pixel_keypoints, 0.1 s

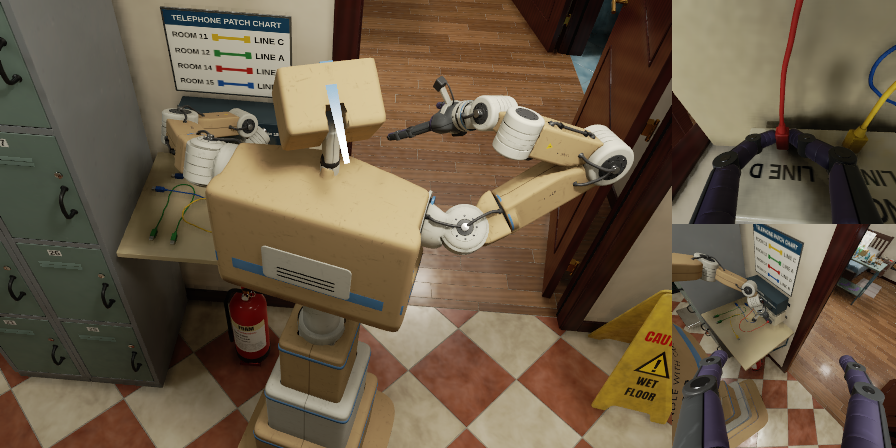R 181 -228 1286, -48 -10 87, 77 -53 36, 126, tips 0 -74 146, 0 74 147. L -222 -168 1914, 6 32 95, -100 -1 7, 8, tips 0 11 145, 0 -14 145. Base. Camera 1383, 4 -67 -74

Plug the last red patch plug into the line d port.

R616340500556368500604322500 L425396502430419502435419503t500476487i500535479 B500500500
